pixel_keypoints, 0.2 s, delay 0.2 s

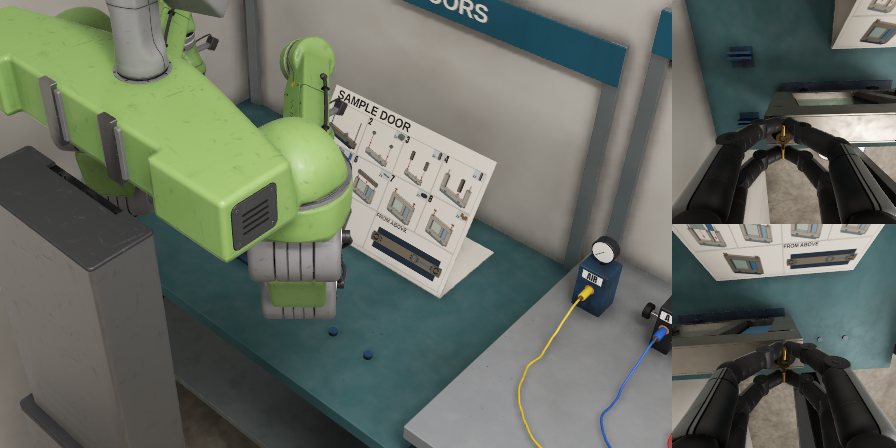R -49 -87 1789, 0 76 65, 71 46 -54, 0, tips 18 -6 146, 18 7 146, -18 6 145, -18 -7 145. L -307 -238 1968, 0 77 64, 70 46 -54, 0, tips 18 5 146, 18 -8 146, -18 -7 145, -18 6 146. Base. Camera 2121, 1 -77 -64

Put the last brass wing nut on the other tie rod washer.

R472350501474424502472434500t500530480i501454460m500459466r500539472 L346251501351331500354323502t500469479i500543468m500541467r500458464 B500500500
